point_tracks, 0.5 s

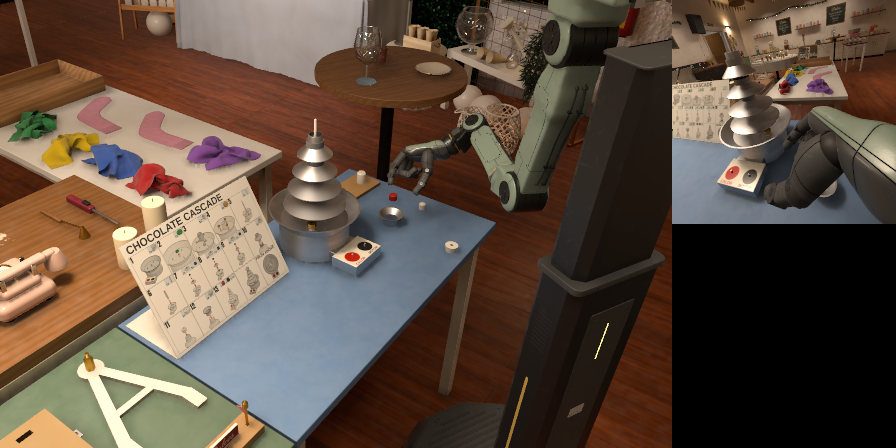R 199 -116 1813, -43 90 -7, -80 -35 48, 43, tips 20 13 149, 20 99 150, 8 53 89, -13 48 79. Base. Camera 1113, 3 -83 -56
0: (420.7, 146.8, 1.821)
1: (412.6, 186.9, 1.798)
2: (394.1, 179.9, 1.828)
3: (0.020, 0.013, 0.149)
4: (0.020, 0.099, 0.150)
5: (0.008, 0.053, 0.089)
6: (-0.013, 0.048, 0.079)
base: (0.000, 0.000, 0.000)

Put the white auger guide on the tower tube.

0: (451.9, 172.5, 1.847)
1: (444.7, 212.5, 1.824)
2: (425.9, 205.4, 1.854)
5: (0.008, 0.053, 0.090)
6: (-0.013, 0.048, 0.080)
